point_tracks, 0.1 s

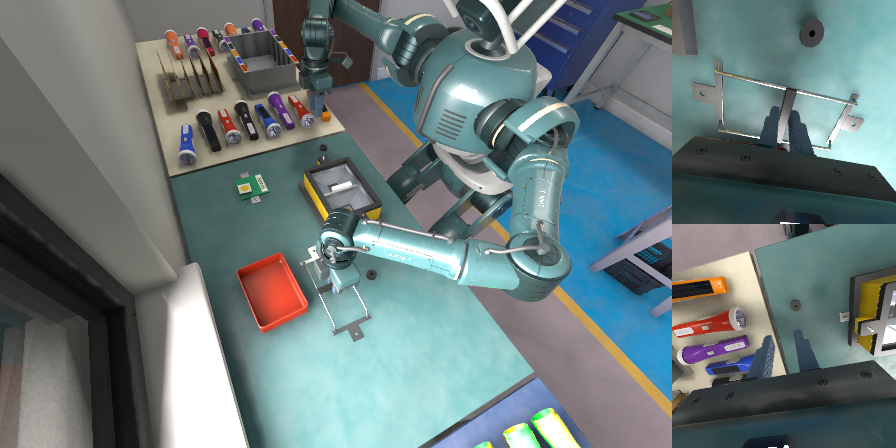R -58 -338 938, -5 59 81, 44 74 -51, 28. L -3 135 724, -5 60 80, 44 73 -52, 15. Base. Camera 690, 5 -60 -80
0: (315.2, 67.8, 0.842)
1: (311.8, 103.4, 0.951)
2: (318.5, 112.5, 0.926)
10: (336.9, 255.2, 0.628)
11: (337.1, 289.2, 0.715)
12: (330.5, 276.5, 0.733)
base: (0.000, 0.000, 0.000)

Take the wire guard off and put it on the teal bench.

0: (315.2, 67.6, 0.841)
1: (311.8, 103.3, 0.950)
2: (318.5, 112.4, 0.926)
10: (336.6, 254.8, 0.629)
11: (338.6, 292.2, 0.711)
12: (328.8, 273.5, 0.737)
